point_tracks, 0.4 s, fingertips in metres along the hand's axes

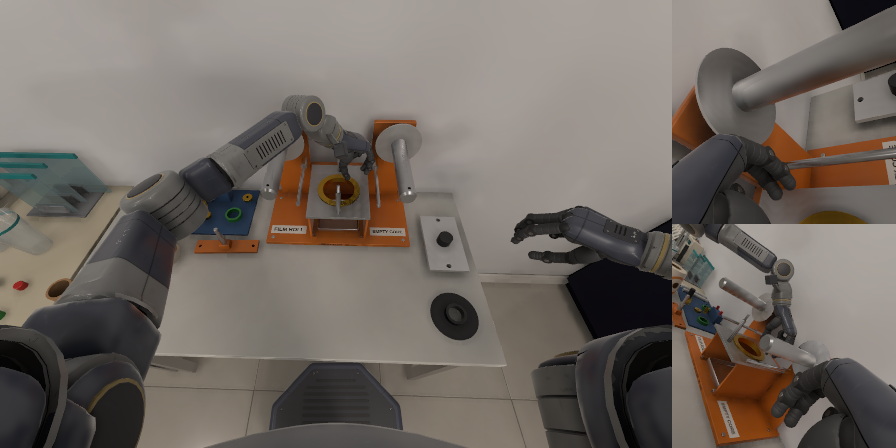R 362 41 474, -35 26 90, -66 -75 -4, 30, tips 14 25 124, 23 70 125, 6 69 126, -10 40 66, -22 39 60. L 56 -142 691, 7 57 82, -88 42 -22, 38, tips 15 -20 125, 24 -73 126, 6 -73 126, -10 -40 66, -21 -39 60. Base. Head 0 54. Camera 671, 0 -58 -81
0: (613.2, 229.5, 0.366)
1: (535.8, 254.7, 0.475)
2: (519.1, 234.9, 0.473)
3 thumb: (0.014, 0.025, 0.124)
4 index: (0.023, 0.070, 0.125)
5 middle: (0.006, 0.069, 0.126)
6 ring: (-0.010, 0.040, 0.066)
7 little: (-0.022, 0.039, 0.060)
10: (355.3, 133.5, 0.593)
11: (346.2, 175.2, 0.685)
12: (364.5, 167.2, 0.698)
13 thumb: (0.015, -0.020, 0.125)
14 index: (0.024, -0.073, 0.126)
15 middle: (0.006, -0.073, 0.126)
16 ring: (-0.010, -0.040, 0.066)
17 little: (-0.021, -0.039, 0.060)
base: (0.000, 0.000, 0.000)
head: (0.000, 0.949)

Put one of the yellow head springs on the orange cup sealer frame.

0: (613.2, 229.5, 0.366)
1: (535.8, 254.7, 0.474)
2: (519.1, 235.0, 0.473)
4 index: (0.024, 0.070, 0.125)
5 middle: (0.006, 0.070, 0.125)
7 little: (-0.021, 0.039, 0.060)
10: (351.3, 101.8, 0.529)
11: (342.0, 152.6, 0.620)
12: (361.9, 144.0, 0.634)
14 index: (0.024, -0.074, 0.126)
